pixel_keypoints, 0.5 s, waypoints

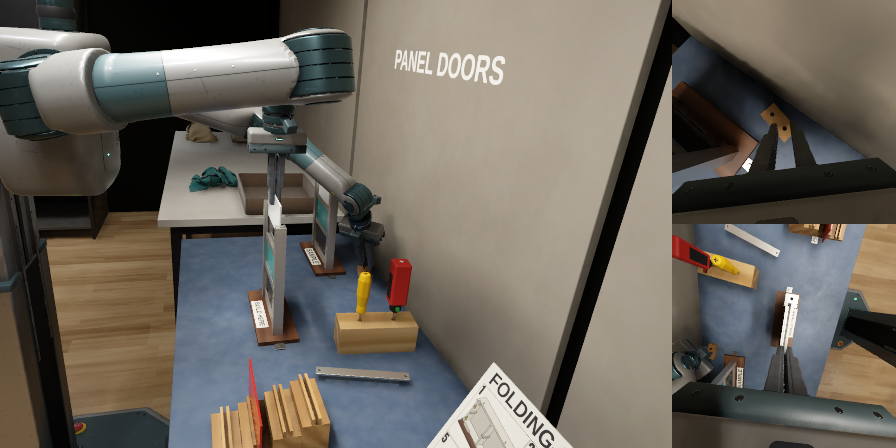R -147 -61 1104, -9 90 42, -96 3 -28, 3. L 95 120 1448, 14 73 67, 86 24 -44, 22. Base. Camera 676, 8 -93 -35

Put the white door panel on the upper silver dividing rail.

R440422518447492521429492515 L525515500 B500500500
